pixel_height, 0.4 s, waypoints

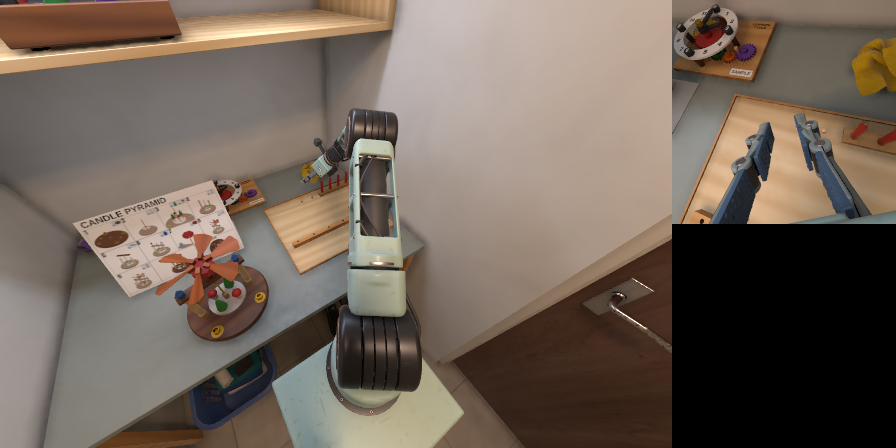R -125 602 805, -57 75 32, 50 1 86, 30. Base. Camera 788, 0 74 67, 100 0 0

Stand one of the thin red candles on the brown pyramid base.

R320173136505556505500
